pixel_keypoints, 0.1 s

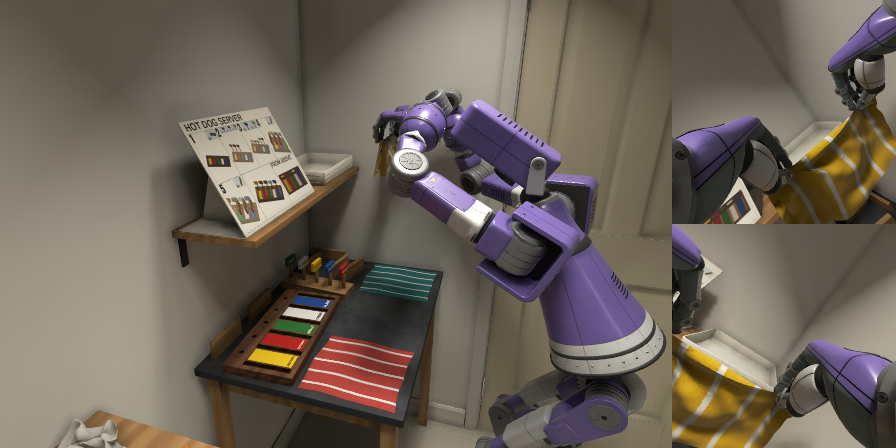R 211 -328 1537, -43 74 51, -78 -59 20, 0, tips 16 42 123, 22 53 126, 4 52 124, -12 48 122. L 154 -271 1384, -38 72 59, 69 64 -34, 0, tips 16 -42 122, 20 -57 125, 4 -56 124, -12 -53 122. Base. Camera 792, -2 -94 -34

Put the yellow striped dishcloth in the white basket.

R574319500t501516493i498488495m500497499r500500500 L563326500t501488495i500510497m500503499r500500500 B507502500
